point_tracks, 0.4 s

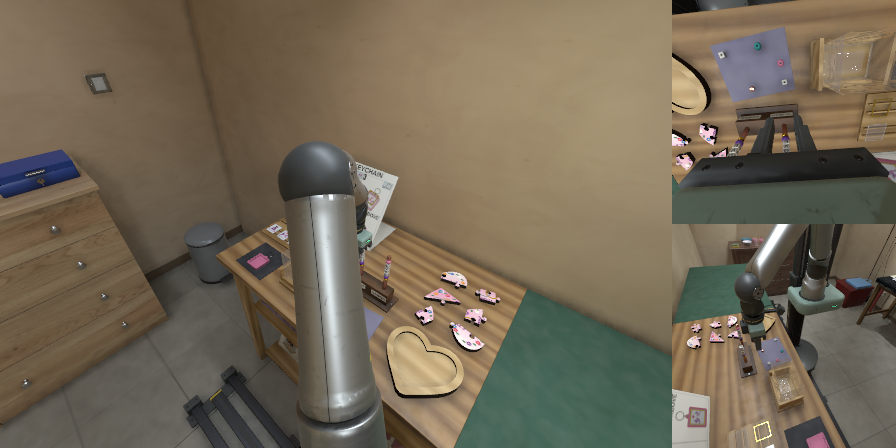R 42 109 863, 0 80 60, -74 -40 53, 27. Base. Camera 760, 0 -80 -60
0: (350.7, 227.5, 0.791)
1: (355.4, 263.1, 0.850)
2: (343.2, 255.7, 0.875)
base: (0.000, 0.000, 0.000)

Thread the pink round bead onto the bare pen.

0: (333.5, 257.8, 0.787)
1: (339.4, 291.5, 0.846)
2: (327.7, 283.3, 0.871)
